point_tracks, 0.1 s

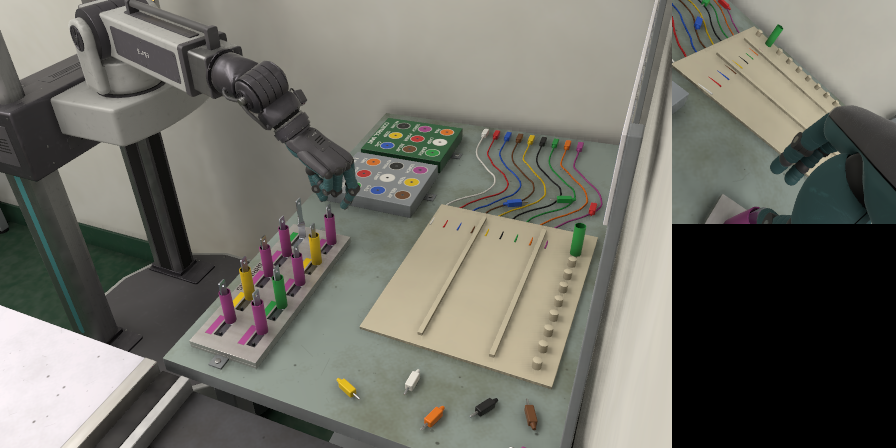R -2 -48 1120, 8 82 57, 89 20 -41, 31, tips 15 24 122, 23 70 123, 6 70 123, -8 29 71, -18 32 62. Base. Camera 1517, -7 -82 -57
0: (328.6, 135.6, 1.051)
1: (321.6, 193.5, 1.130)
2: (346.9, 198.7, 1.109)
3: (0.015, 0.024, 0.122)
4: (0.023, 0.070, 0.123)
5: (0.006, 0.070, 0.123)
6: (-0.008, 0.029, 0.071)
7: (-0.018, 0.032, 0.062)
base: (0.000, 0.000, 0.000)

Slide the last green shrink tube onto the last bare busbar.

0: (354.0, 127.9, 1.041)
1: (344.8, 186.7, 1.120)
2: (371.7, 192.1, 1.098)
3: (0.015, 0.023, 0.122)
4: (0.023, 0.071, 0.123)
5: (0.007, 0.071, 0.123)
6: (-0.008, 0.030, 0.075)
7: (-0.018, 0.032, 0.067)
